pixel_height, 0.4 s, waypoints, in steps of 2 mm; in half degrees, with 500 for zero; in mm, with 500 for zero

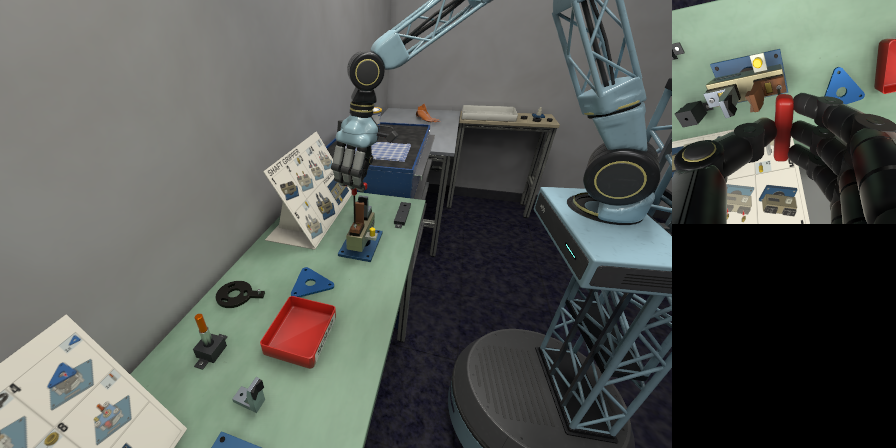R 39 383 838, -9 100 -3, -55 -8 -83, 12, tips 0 -19 175, 30 17 177, 0 16 177, -30 16 178. Camera 1511, -2 53 85, 100 4 0

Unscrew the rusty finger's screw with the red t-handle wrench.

R355181561500500500488t500522490i500488496m500488495r500488495
